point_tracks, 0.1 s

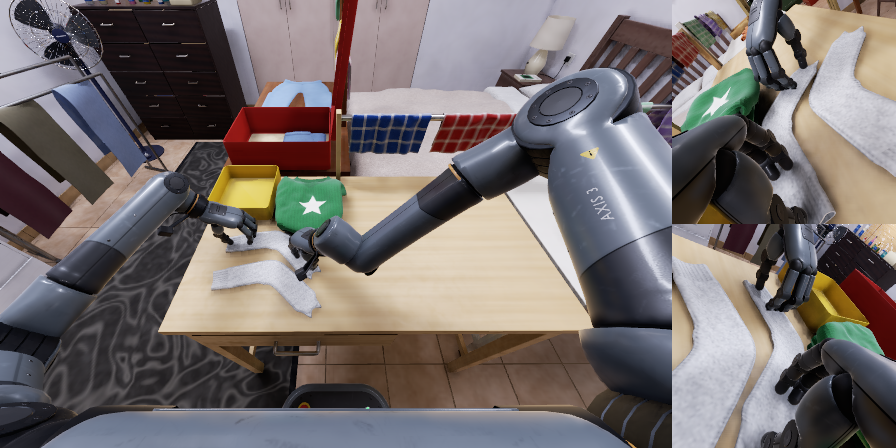R -84 98 635, -2 63 78, -67 -59 46, 39, tips 17 19 123, 26 75 125, 6 75 124, -15 76 121. L -285 47 679, 4 64 77, -99 13 -6, 39, tips 17 -19 124, 26 -75 125, 6 -75 125, -15 -75 121. Base. Head 0 50. Camera 1349, 0 -64 -77
0: (300.2, 232.4, 0.542)
1: (311.3, 265.6, 0.622)
2: (298.2, 251.4, 0.649)
3: (0.017, 0.019, 0.123)
4: (0.026, 0.075, 0.125)
5: (0.006, 0.075, 0.124)
6: (-0.015, 0.076, 0.121)
10: (221.6, 211.3, 0.587)
11: (228.3, 240.1, 0.678)
12: (248.7, 237.4, 0.681)
13: (0.017, -0.019, 0.124)
14: (0.026, -0.075, 0.125)
15: (0.006, -0.075, 0.125)
16: (-0.015, -0.075, 0.121)
base: (0.000, 0.000, 0.000)
head: (-0.001, 0.872)

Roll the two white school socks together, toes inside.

0: (300.2, 233.1, 0.543)
1: (311.3, 266.2, 0.622)
2: (298.2, 252.0, 0.650)
3: (0.017, 0.018, 0.123)
10: (221.7, 211.5, 0.587)
11: (228.4, 240.3, 0.678)
12: (248.9, 237.6, 0.682)
13: (0.017, -0.018, 0.124)
